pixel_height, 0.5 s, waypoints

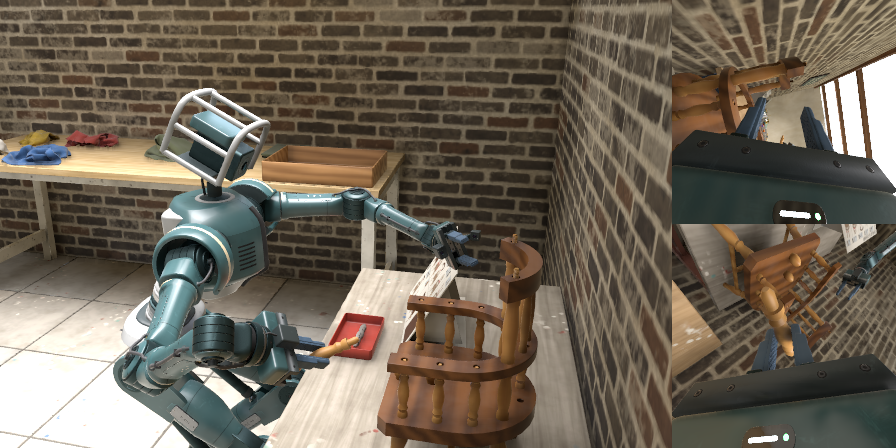R -30 564 968, 75 43 50, -25 -52 82, 21. L 309 541 1404, 22 -20 -95, -42 -90 10, 50. Base. Camera 965, 0 32 95, 100 0 0

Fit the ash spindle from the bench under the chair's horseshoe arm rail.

R318353402500500500479 L466250424500500500500 B509487468
